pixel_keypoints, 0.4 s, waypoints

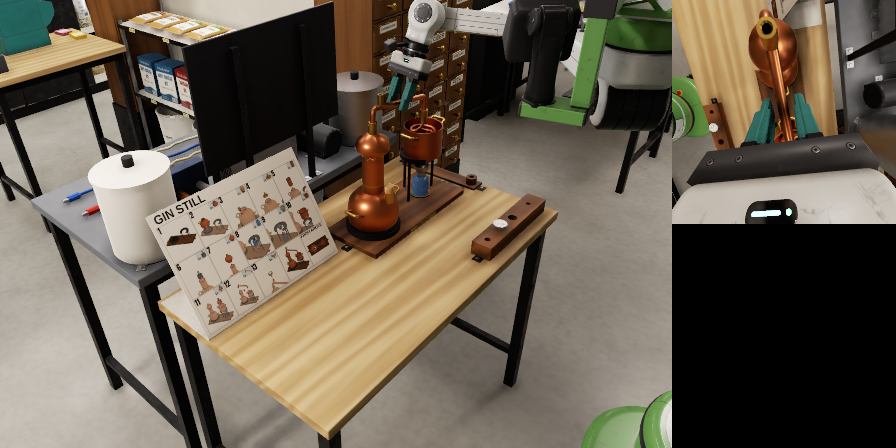R 158 -308 1484, -28 90 33, -73 -42 53, 30. Base. Camera 921, -4 -83 -56

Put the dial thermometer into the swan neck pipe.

R581234491574308491559300492 B500500500
